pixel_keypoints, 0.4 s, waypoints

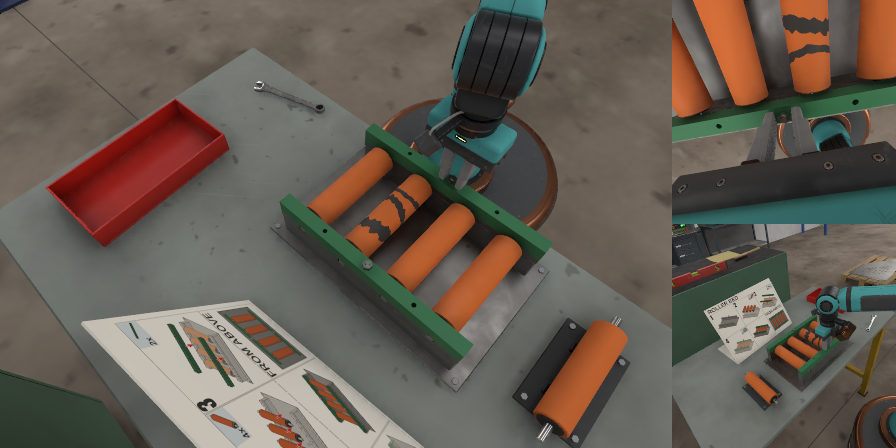R 186 -76 673, 2 51 86, -74 -57 35, 20. Camera 650, -2 -50 -86

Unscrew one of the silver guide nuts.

R635346500616442496616412504
